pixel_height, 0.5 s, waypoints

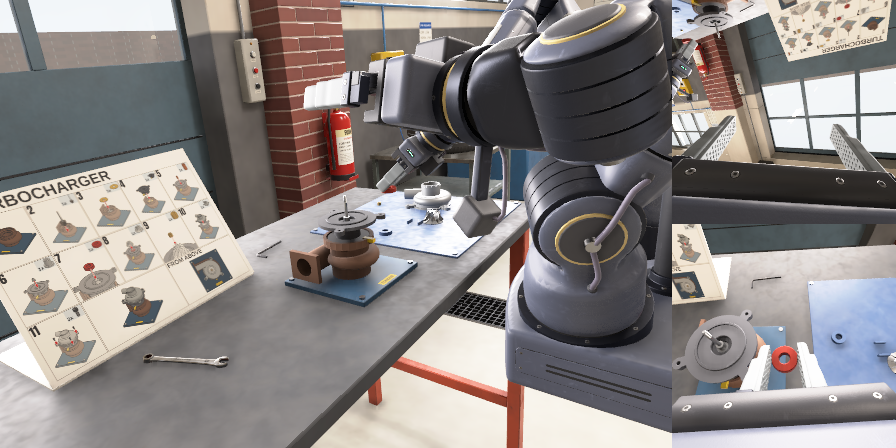R 82 231 921, -61 67 42, 56 0 83, 30. L 29 43 471, -53 7 85, -83 -27 -49, 110. Base. Camera 394, -3 32 95, 100 10 0

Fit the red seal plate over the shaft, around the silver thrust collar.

R346172201500452500496 L369107351 B500501500
